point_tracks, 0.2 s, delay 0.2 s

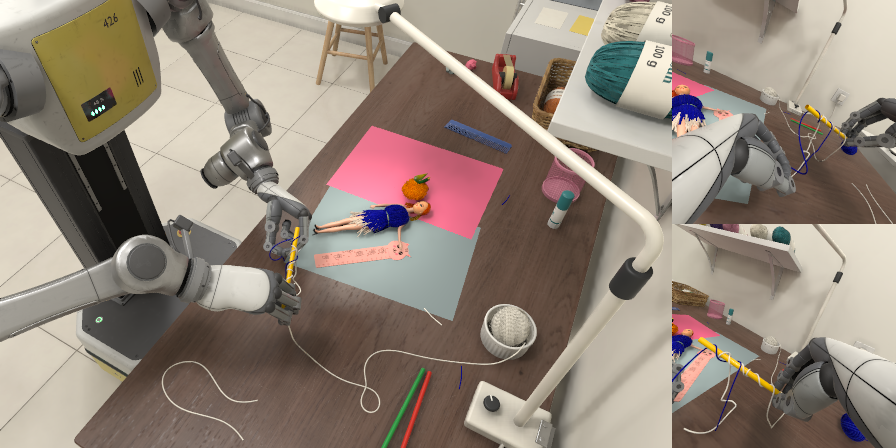R -88 130 819, 37 45 81, 92 -4 -40, 3, tips 17 41 134, 25 60 135, 7 61 135, -11 56 132. L -102 60 957, -13 97 -18, -99 -12 9, 0, tips 19 -46 121, 20 -56 122, 7 -48 68, -11 -47 60. Camera 833, 0 -65 -76
0: (242.9, 275.8, 0.722)
1: (275.1, 302.6, 0.824)
2: (287.4, 303.0, 0.815)
3: (0.017, 0.041, 0.134)
4: (0.025, 0.060, 0.135)
5: (0.007, 0.061, 0.135)
6: (-0.011, 0.056, 0.132)
10: (290.6, 193.8, 0.979)
11: (276.2, 253.9, 0.958)
12: (286.5, 255.2, 0.956)
13: (0.019, -0.046, 0.121)
14: (0.020, -0.056, 0.122)
15: (0.007, -0.048, 0.068)
16: (-0.011, -0.047, 0.060)

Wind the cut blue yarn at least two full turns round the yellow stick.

0: (243.1, 275.9, 0.722)
1: (276.1, 302.7, 0.823)
2: (286.8, 303.0, 0.815)
3: (0.012, 0.055, 0.129)
4: (0.024, 0.052, 0.132)
5: (0.006, 0.055, 0.132)
10: (288.8, 194.2, 0.978)
11: (274.3, 254.3, 0.957)
12: (284.6, 255.6, 0.955)
13: (0.021, -0.070, 0.109)
14: (0.025, -0.034, 0.108)
15: (0.007, -0.048, 0.069)
16: (-0.011, -0.046, 0.061)
